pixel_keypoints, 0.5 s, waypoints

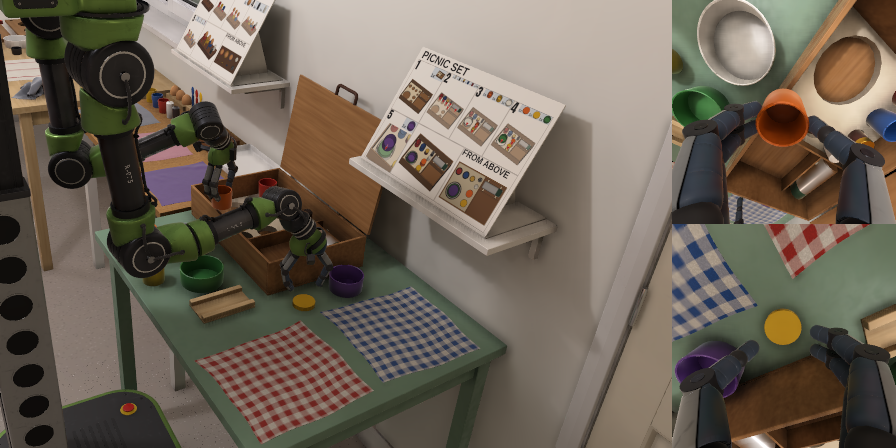R -77 144 1667, -9 87 49, -97 3 -23, 56, tips 0 -36 145, 12 36 147, -12 36 147. L -315 -93 1841, -9 86 49, 44 -41 80, 48, tips 0 33 145, 12 -32 147, -12 -33 147. Base. Camera 1027, 9 -86 -49

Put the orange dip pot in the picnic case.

R472523500484584500451586499t500500500i500500500m500500500 L428402530431454526421465533t500490498i500509499m500510499 B499500500
